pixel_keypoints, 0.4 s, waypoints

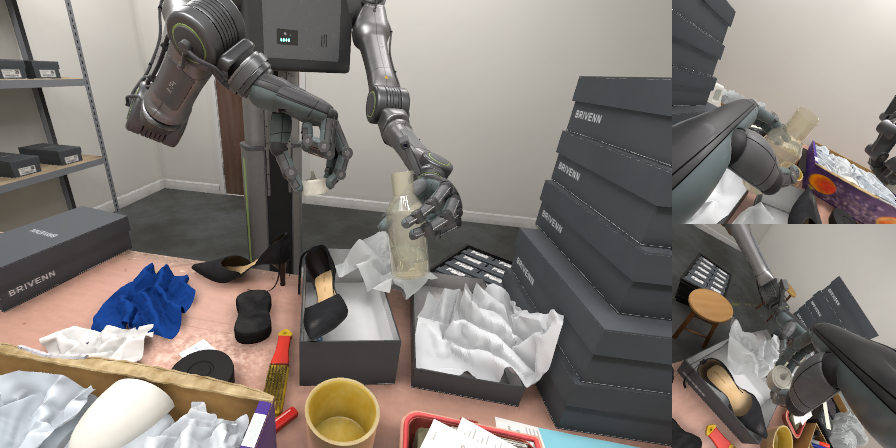R -36 -69 545, 14 96 25, 95 -20 26, 32, tips 18 30 148, 29 80 149, 7 80 149, -12 51 67, -26 50 61. L 101 2 546, -71 56 -43, -53 -3 85, 44, tips 19 -26 147, 28 -85 149, 8 -91 149, -12 -51 66, -26 -50 60. Camera 449, 4 -91 -41

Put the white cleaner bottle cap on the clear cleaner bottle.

R528256489529380481552374463t504539485i497479493m499482493r500500500l501499500 L605443500552499489573501512t503461486i498521494m499521494r500500500l501500500
